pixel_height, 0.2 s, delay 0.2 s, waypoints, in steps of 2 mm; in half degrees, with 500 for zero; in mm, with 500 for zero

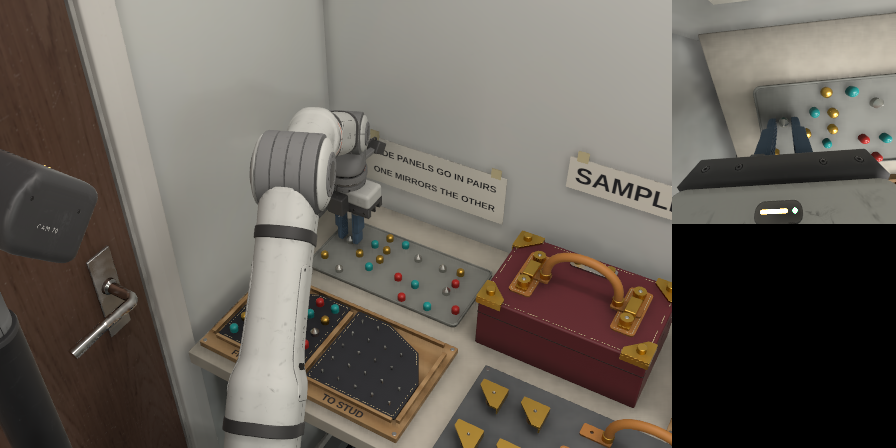R -22 1025 1162, 0 100 -1, 84 0 -54, 20. Camera 1849, -3 65 76, 100 5 0

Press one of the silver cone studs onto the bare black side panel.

R349235409501499501500
